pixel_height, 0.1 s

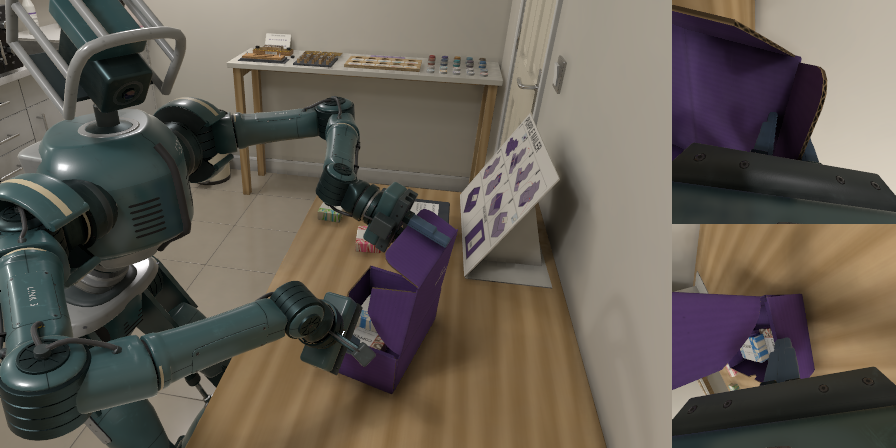R 44 621 661, 44 77 46, -36 62 -70, 0. L 180 478 757, 83 33 -44, 30 -94 -15, 21. Base. Camera 706, 1 50 87, 100 -1 0

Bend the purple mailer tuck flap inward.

R356354070498500503501 L438247226500500501503
